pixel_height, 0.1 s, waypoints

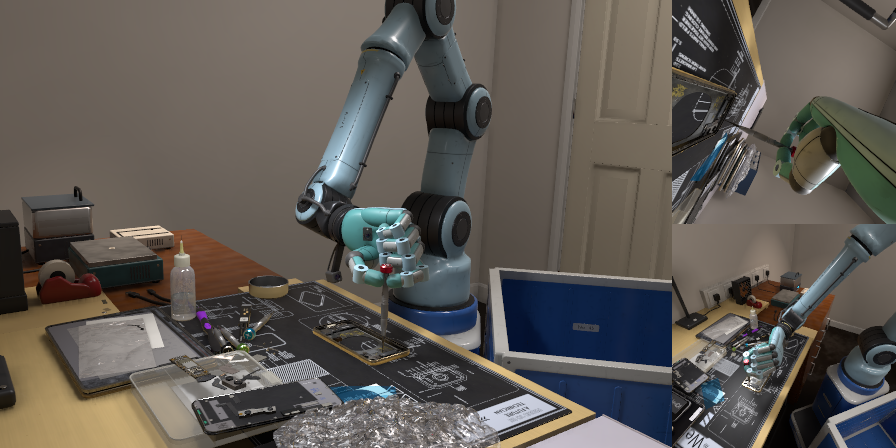R 70 246 798, -15 15 -98, 99 -4 -16, 0, tips 21 45 127, 23 64 129, 8 53 75, -12 51 67, -26 49 61. Camera 361, 0 21 98, 100 -2 0

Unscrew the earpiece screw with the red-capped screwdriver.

R381280114501538501500t503514493i503486491m500499501r500500500l501499500
